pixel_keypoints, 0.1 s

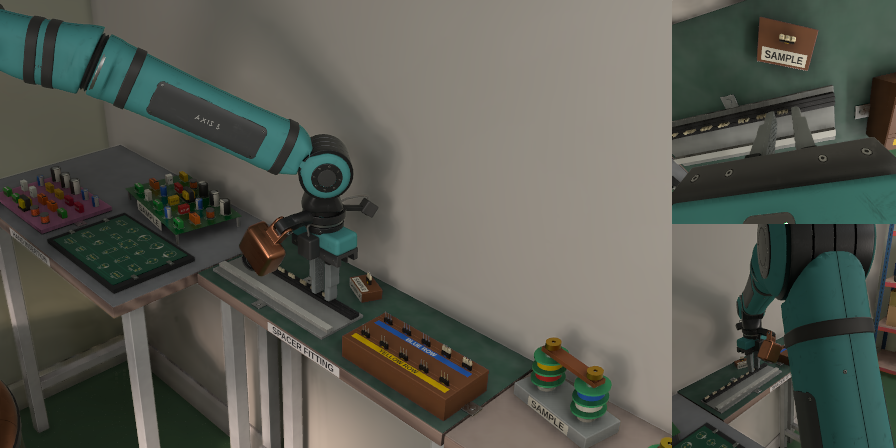R -20 109 1378, -1 89 46, 68 34 -65, 22. Base. Camera 764, 1 -89 -46

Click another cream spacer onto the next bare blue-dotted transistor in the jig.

R487505502 B500500500
